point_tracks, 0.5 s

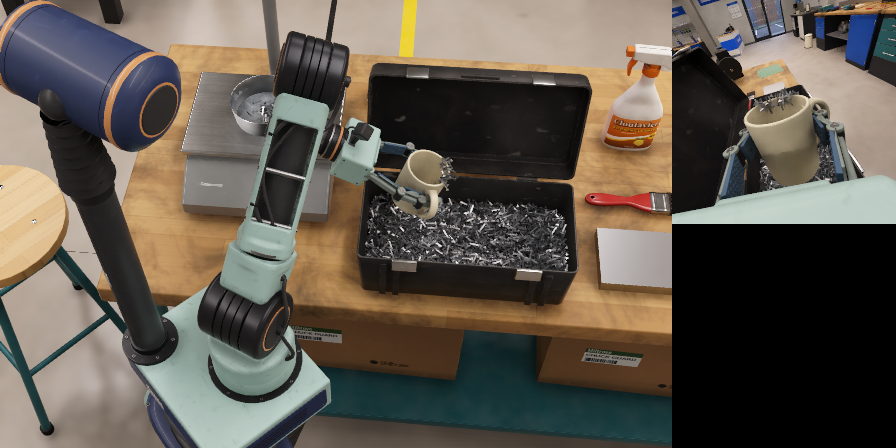R 173 -71 1607, 91 37 19, -19 78 -59, 73. Camera 2282, -2 -59 -81
0: (371.0, 157.7, 1.585)
1: (435.2, 163.9, 1.635)
2: (428.5, 203.2, 1.579)

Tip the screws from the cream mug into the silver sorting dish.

0: (348.4, 154.0, 1.585)
1: (413.3, 162.1, 1.631)
2: (406.6, 197.1, 1.581)
